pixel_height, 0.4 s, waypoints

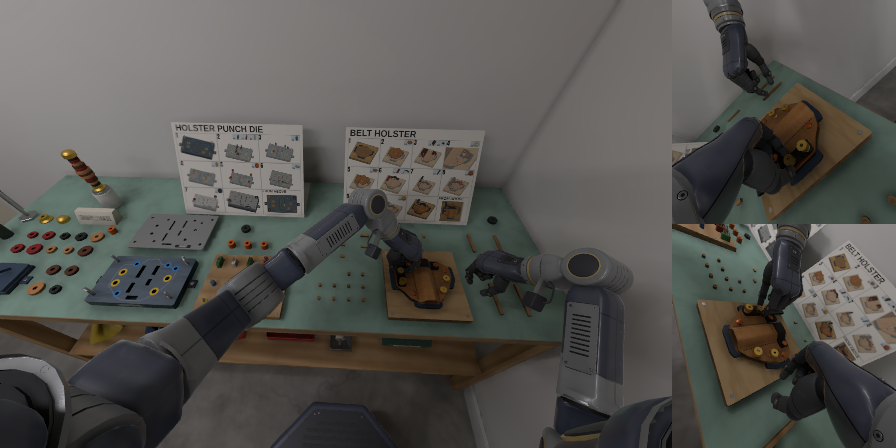R 352 569 302, -1 100 0, -57 0 82, 12, tips 15 28 124, 15 65 125, 7 43 74, -10 40 66, -22 39 59. L 175 591 366, -1 100 0, -98 -1 21, 6, tips 15 -33 124, 15 -64 125, 7 -44 68, -10 -40 61, -21 -40 56. Base. Head 3 48. Camera 640, 0 74 67, 100 0 0

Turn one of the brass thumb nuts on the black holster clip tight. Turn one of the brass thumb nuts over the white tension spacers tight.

R476285071500500500499t500500500i500500500m500500500r500500499l501500500 L400267050500407499494t502488497i502511497m500500502r500499501l501500501 B500500500 E501500
